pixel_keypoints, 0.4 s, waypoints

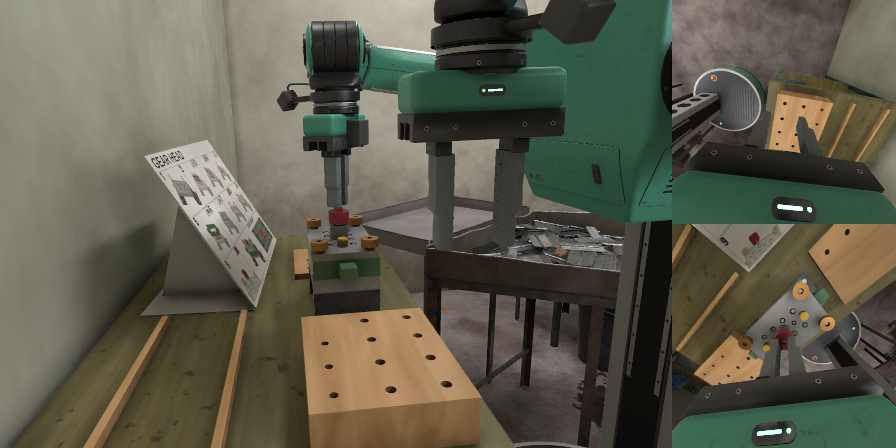R 2 -39 675, 2 97 24, 45 -22 87, 12. L 109 6 361, 4 97 24, -99 6 -9, 39. Camera 1141, -4 -97 -24

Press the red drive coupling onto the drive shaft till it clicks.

R498341502496468502505462502 L639275500598515498668508500
